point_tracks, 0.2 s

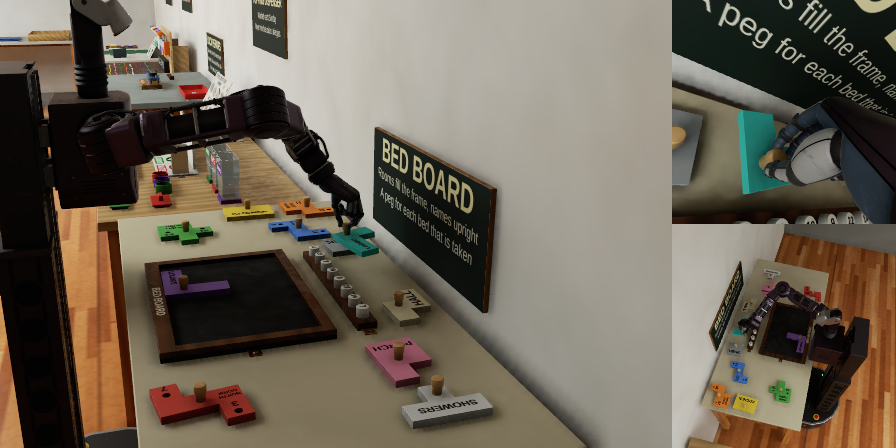R 22 -4 1705, 0 95 32, 98 6 -17, 11, tips 13 29 106, 19 54 105, 2 51 103, -8 34 56, -18 33 51. Base. Camera 641, 0 -95 -32
0: (344.9, 170.8, 1.668)
1: (337.9, 220.9, 1.708)
2: (351.2, 221.7, 1.703)
3: (0.013, 0.029, 0.106)
4: (0.019, 0.054, 0.105)
5: (0.002, 0.051, 0.103)
6: (-0.008, 0.034, 0.056)
7: (-0.018, 0.033, 0.051)
base: (0.000, 0.000, 0.000)

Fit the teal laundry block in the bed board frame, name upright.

0: (340.2, 170.1, 1.656)
1: (335.5, 221.0, 1.694)
2: (344.2, 220.9, 1.694)
3: (0.014, 0.048, 0.099)
4: (0.018, 0.045, 0.102)
5: (0.003, 0.044, 0.099)
7: (-0.017, 0.033, 0.050)
